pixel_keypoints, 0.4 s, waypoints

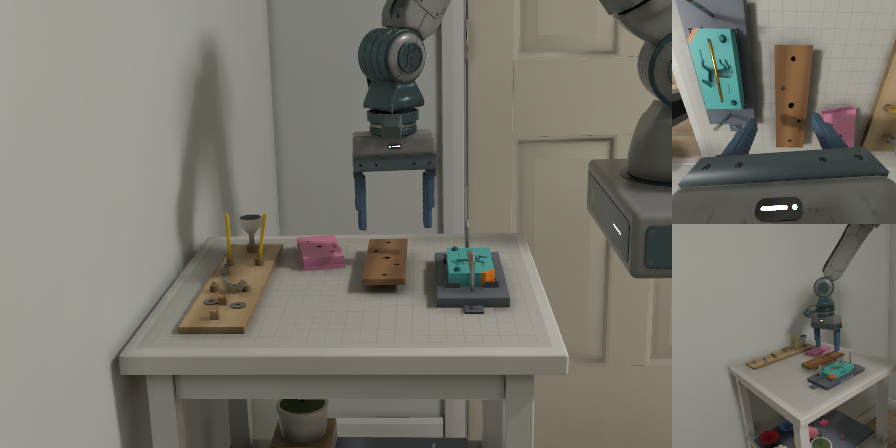R 81 -6 1334, 4 96 26, -100 4 -1, 79. Base. Camera 1242, -4 -96 -26

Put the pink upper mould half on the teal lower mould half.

R480371551515490554450496547 B500500500
